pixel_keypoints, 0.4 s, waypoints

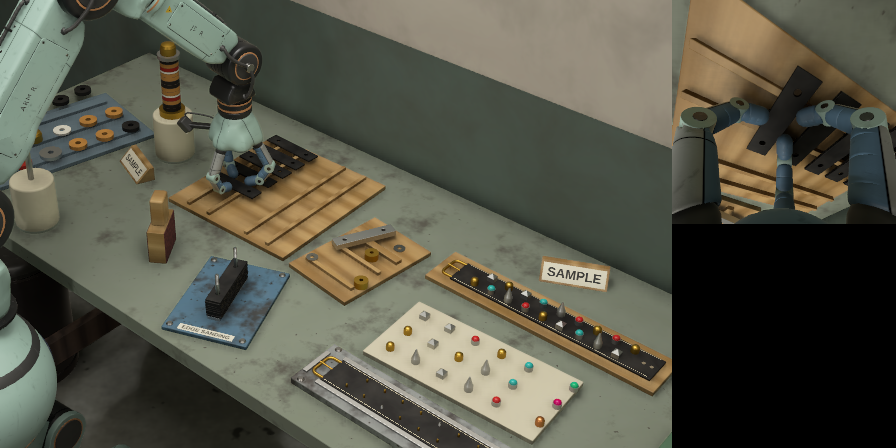R -178 -72 2015, -3 81 58, 61 -45 65, 30, tips 0 -25 133, 19 11 133, -18 11 133. Base. Camera 1133, 2 -81 -58

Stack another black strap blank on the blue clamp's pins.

R399354501395447504407434499t500503498i496497497m502498498 B500500500
